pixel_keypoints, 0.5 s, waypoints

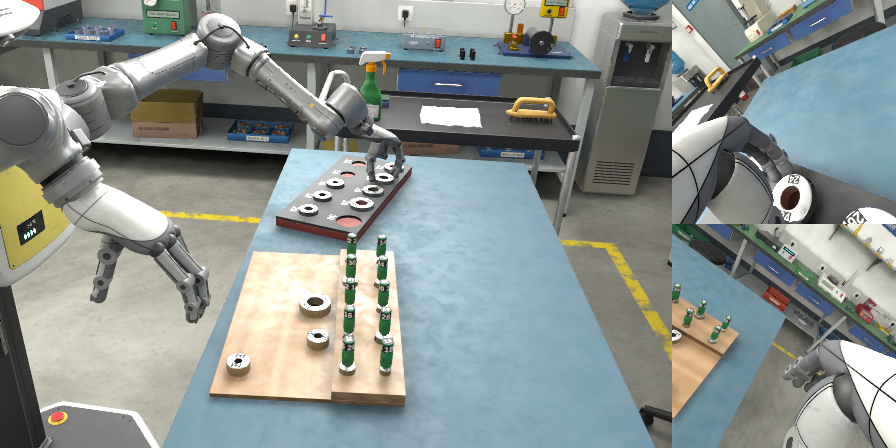R -222 85 762, -4 89 46, 99 10 -12, 104, tips 9 -10 133, 25 112 135, 7 113 135, -11 113 131. L 126 -130 1669, 1 89 46, -85 25 -46, 49, tips 13 -16 134, 26 -81 136, 7 -81 135, -11 -46 60. Base. Camera 694, 3 -89 -46

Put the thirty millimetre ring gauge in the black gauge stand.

R304469500266596500364614500 L546338463531413460559401470t499510500i500486500m500487500r500501507 B500500500
